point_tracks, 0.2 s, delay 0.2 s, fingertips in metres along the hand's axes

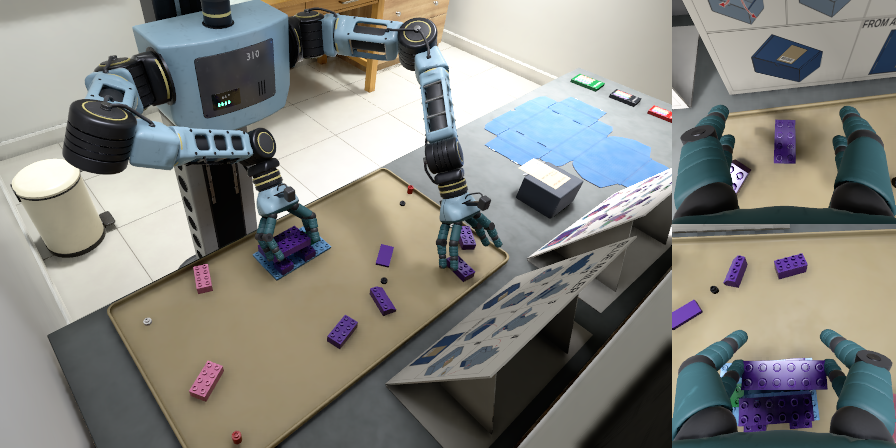R -90 45 970, 35 92 20, -79 40 -46, 75, tips 19 -46 131, 19 46 131, -19 53 130, -19 -53 130. L 296 62 998, 30 94 17, -84 35 -41, 112, tips 19 66 131, 19 -66 131, -19 -66 131, -19 66 131. Base. Camera 805, 4 -72 -70
0: (272.0, 192.0, 0.946)
1: (311.2, 234.8, 0.992)
2: (274.2, 253.6, 0.948)
3 thumb: (0.019, -0.046, 0.131)
4 index: (0.019, 0.046, 0.131)
5 middle: (-0.019, 0.053, 0.130)
6 ring: (-0.019, -0.053, 0.130)
10: (455.4, 199.6, 0.978)
11: (447.1, 262.6, 0.971)
12: (490.4, 240.4, 1.025)
13 thumb: (0.019, 0.066, 0.131)
14 index: (0.019, -0.066, 0.131)
15 middle: (-0.019, -0.066, 0.131)
16 ring: (-0.019, 0.066, 0.131)
base: (0.000, 0.000, 0.000)

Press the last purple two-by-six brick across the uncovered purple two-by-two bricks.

0: (272.5, 187.2, 0.959)
1: (312.0, 228.4, 1.008)
2: (276.9, 248.0, 0.961)
4 index: (0.019, 0.045, 0.131)
5 middle: (-0.019, 0.014, 0.127)
6 ring: (-0.019, -0.014, 0.127)
10: (455.1, 199.8, 0.978)
11: (446.9, 262.7, 0.971)
12: (490.1, 240.5, 1.025)
13 thumb: (0.019, 0.066, 0.132)
15 middle: (-0.019, -0.065, 0.132)
